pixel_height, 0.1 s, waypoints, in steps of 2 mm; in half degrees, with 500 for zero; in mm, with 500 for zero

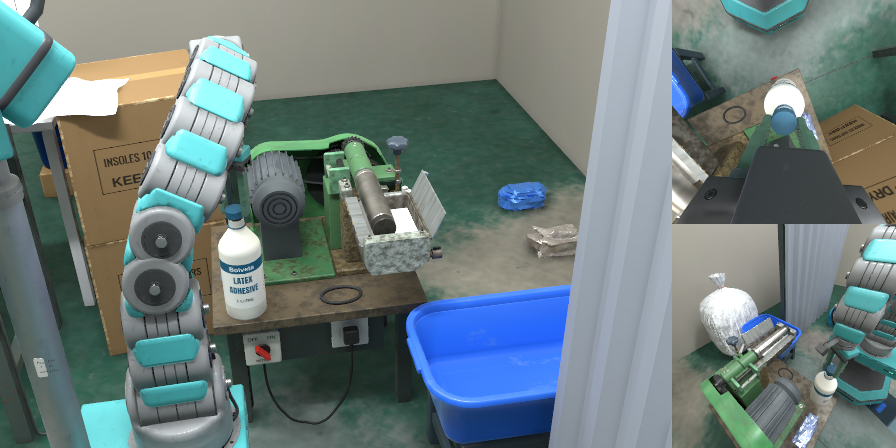R -235 786 1389, 0 100 0, -94 0 35, 36. Camera 1401, -2 51 86, 100 4 0

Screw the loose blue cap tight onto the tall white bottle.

R234208307500500500464
